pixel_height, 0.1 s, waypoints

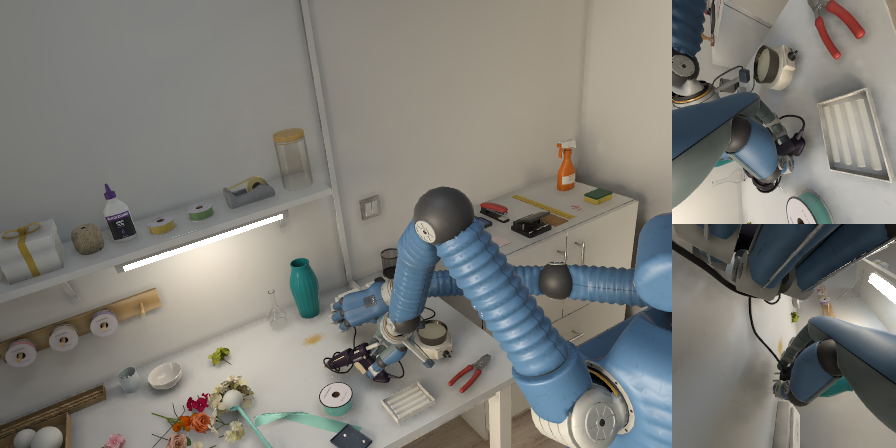R -102 1036 1384, -31 71 63, -94 -13 -31, 28, tips 27 47 198, 37 100 199, 7 103 199, -22 97 194. L -36 1028 1144, -61 78 8, -42 -25 -87, 25, tips 27 -49 197, 37 -103 200, 7 -97 200, -22 -91 193. Camera 1082, -7 43 90, 99 15 0

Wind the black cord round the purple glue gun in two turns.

R348327035500498501486t503537487i499479493m501489496 L375369042500498499486t503466488i500522493m500512495r500502499
